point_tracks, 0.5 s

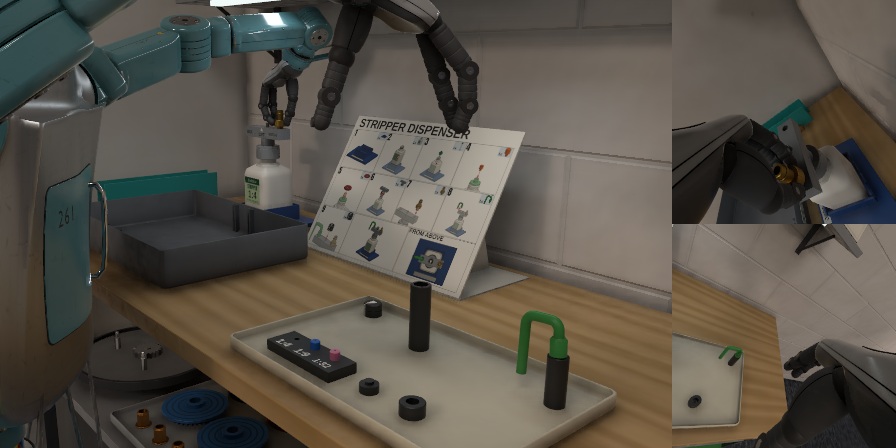R 46 -93 591, -1 97 23, 100 -2 10, 96, tips 15 -12 123, 21 106 124, 4 106 125. L -126 -235 1544, -1 97 23, 81 14 -57, 19, tips 16 -29 124, 24 -62 126, 7 -63 125. Base. Camera 381, 1 -97 -23
0: (392.3, -32.6, 0.563)
1: (321.5, 115.2, 0.585)
2: (454.7, 115.0, 0.597)
3: (0.015, -0.012, 0.123)
4: (0.021, 0.106, 0.124)
5: (0.004, 0.106, 0.125)
10: (278.7, 63.7, 1.517)
11: (285.7, 119.0, 1.533)
12: (272.6, 118.0, 1.555)
13: (0.016, -0.029, 0.124)
14: (0.024, -0.062, 0.126)
15: (0.007, -0.063, 0.125)
base: (0.000, 0.000, 0.000)

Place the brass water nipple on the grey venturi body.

0: (392.2, -32.7, 0.563)
1: (321.4, 115.2, 0.585)
2: (454.6, 115.0, 0.597)
10: (278.2, 63.8, 1.518)
11: (282.1, 118.9, 1.537)
12: (275.2, 118.2, 1.553)
13: (0.017, -0.041, 0.121)
14: (0.023, -0.056, 0.123)
15: (0.006, -0.058, 0.123)
